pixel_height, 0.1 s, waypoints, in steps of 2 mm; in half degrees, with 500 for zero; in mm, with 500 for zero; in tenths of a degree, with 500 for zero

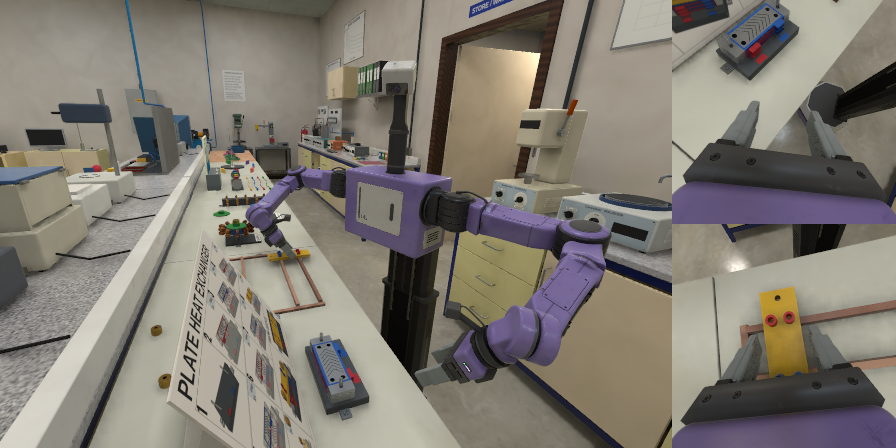R -183 534 1173, 56 81 19, 33 0 -94, 67. L 205 473 488, -52 74 43, 65 1 76, 67. Base. Camera 1505, 1 33 94, 100 -2 0

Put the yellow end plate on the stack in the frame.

R289251485500500500500 L431366516500500500500 B501500499
